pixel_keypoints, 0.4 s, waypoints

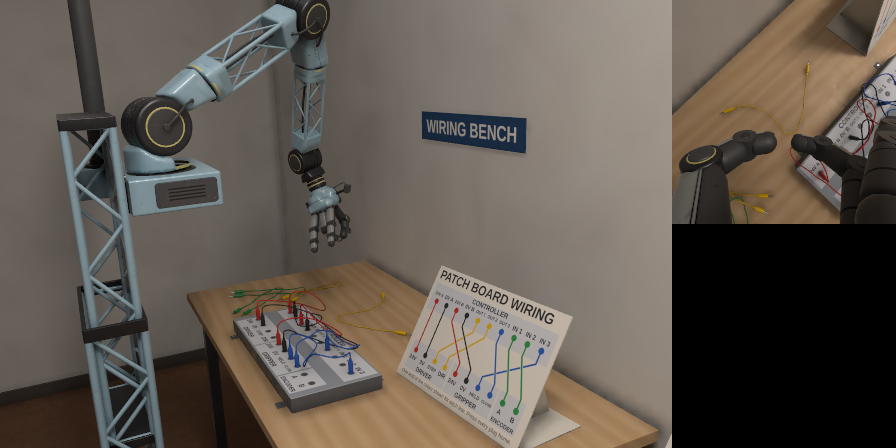R 19 47 1912, 42 91 3, -44 23 -87, 16, tips 0 -21 158, 30 122 159, 0 19 160, -30 125 157. Base. Camera 765, -5 -97 -24

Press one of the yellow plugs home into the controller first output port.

R513524470536572458533574462t500500500i500503497m500500500r500500500 B500500500
